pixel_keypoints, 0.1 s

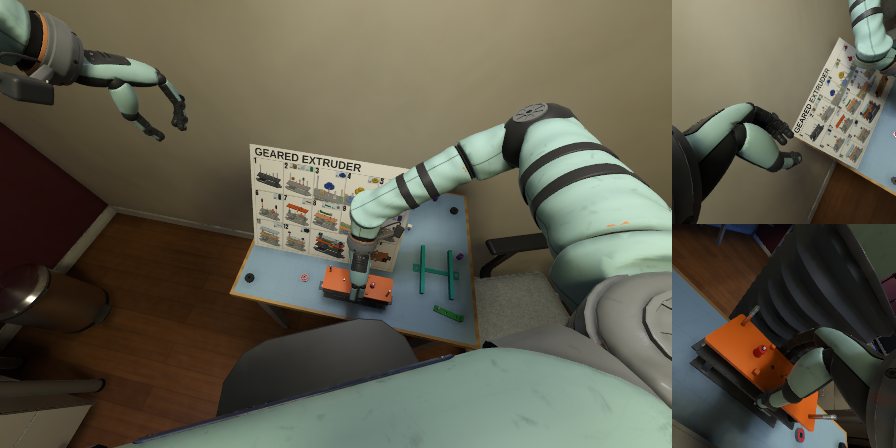R 53 148 605, -3 53 85, -21 83 -52, 62, tips 13 -1 105, 20 73 105, 5 73 105. L -255 -146 371, -1 52 85, -59 69 -43, 20, tips 13 -23 105, 20 -56 105, 5 -56 105. Base. Head -13 54. Camera 679, 2 -53 -85

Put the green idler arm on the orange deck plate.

R527560500523563503518614496t500501500i500505500m500505500 L270215499318366497344344502t500500500i500500500m500500500 B500500500 E500499
